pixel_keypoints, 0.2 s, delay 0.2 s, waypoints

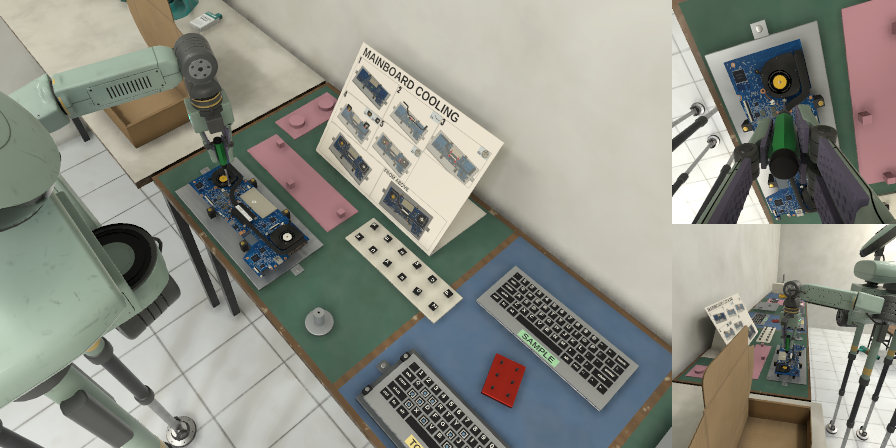R -257 -160 1139, 0 59 81, 91 -34 24, 20. Base. Camera 974, 0 -59 -81

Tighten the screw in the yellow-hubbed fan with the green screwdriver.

R374331499383397499386388500 B500500500
